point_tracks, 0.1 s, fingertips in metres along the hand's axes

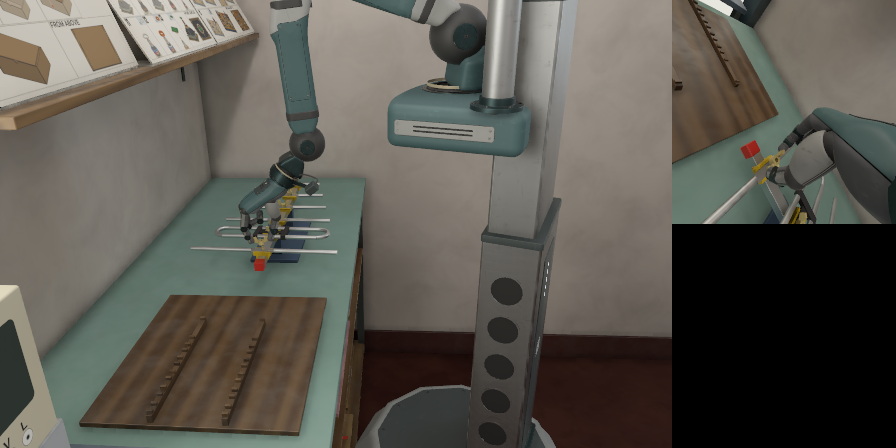R -169 29 1244, -1 86 51, -97 12 -21, 16, tips 15 25 124, 15 66 126, 7 44 63. Base. Camera 623, -3 -92 -39
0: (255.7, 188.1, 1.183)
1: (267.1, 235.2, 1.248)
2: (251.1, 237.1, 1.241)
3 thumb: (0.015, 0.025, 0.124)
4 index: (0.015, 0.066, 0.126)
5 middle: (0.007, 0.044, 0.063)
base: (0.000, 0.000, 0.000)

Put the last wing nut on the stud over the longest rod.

0: (256.4, 188.6, 1.191)
1: (264.7, 235.5, 1.256)
2: (255.5, 236.6, 1.252)
3 thumb: (0.016, 0.036, 0.122)
4 index: (0.017, 0.055, 0.123)
